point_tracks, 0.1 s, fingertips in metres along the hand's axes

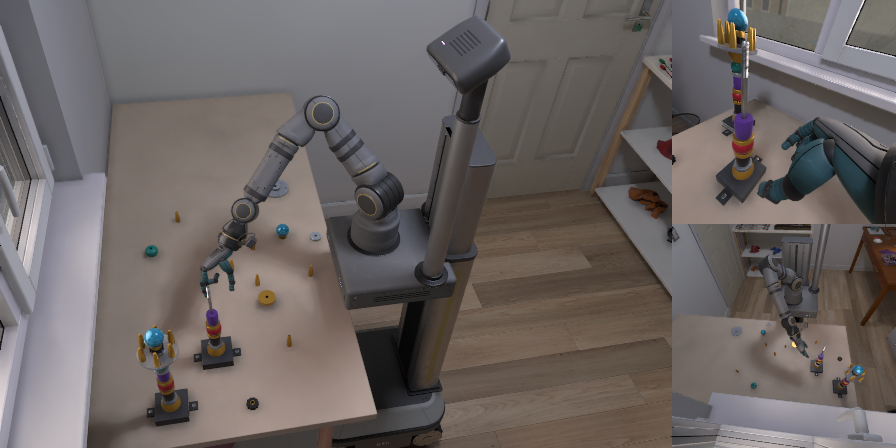R -301 170 1633, 14 95 26, -94 21 -26, 34, tips 12 7 104, 12 71 106, 5 36 62. Base. Camera 1453, 5 -71 -70
0: (208.8, 244.9, 1.601)
1: (228.1, 286.6, 1.640)
2: (207.3, 291.6, 1.626)
3 thumb: (0.012, 0.007, 0.104)
4 index: (0.012, 0.071, 0.106)
5 middle: (0.005, 0.036, 0.062)
base: (0.000, 0.000, 0.000)

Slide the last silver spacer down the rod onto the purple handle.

0: (224.9, 228.2, 1.666)
1: (243.8, 269.0, 1.701)
2: (223.9, 274.0, 1.686)
3 thumb: (0.013, 0.007, 0.105)
4 index: (0.012, 0.072, 0.106)
5 middle: (0.005, 0.037, 0.062)
